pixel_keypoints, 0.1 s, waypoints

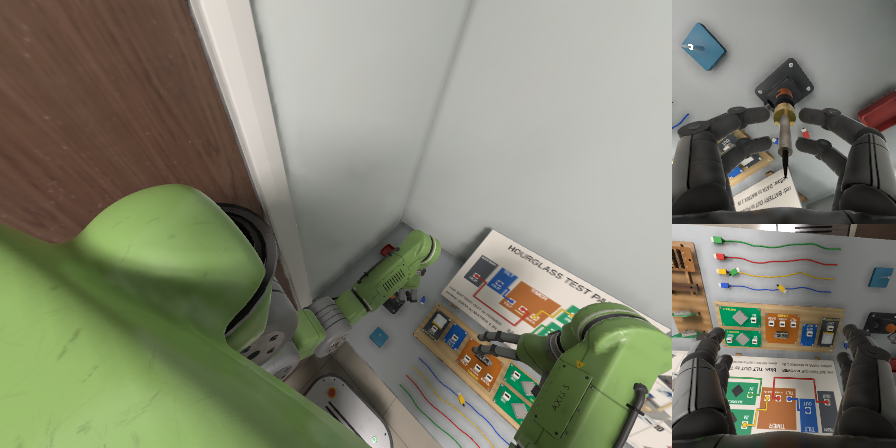R 397 321 517, 0 64 77, -75 -51 43, 126, tips 18 -74 147, 18 74 147, -18 74 147, -18 -74 147. L 220 222 793, 0 64 77, -4 -77 64, 28, tips 18 22 131, 18 -22 131, -18 -21 131, -18 21 131. Base. Camera 838, 0 -64 -77

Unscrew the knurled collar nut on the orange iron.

R713695501712751501642676501i500500500m500500500r500500500 L570575488565592486558608494t500500500i500500500m500501500r500500500 B500500500
